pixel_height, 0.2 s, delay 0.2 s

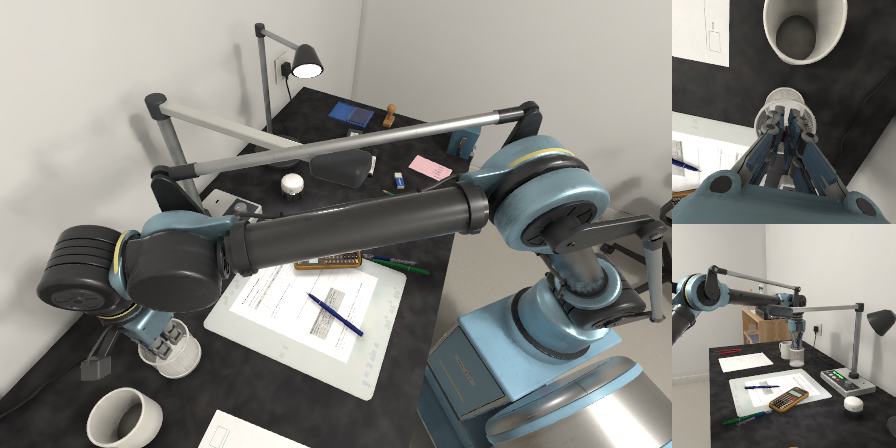R -259 597 193, 0 100 0, -93 0 36, 8. Camera 695, 6 78 62, 100 -8 0

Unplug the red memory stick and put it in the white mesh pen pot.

R163341097501500500515
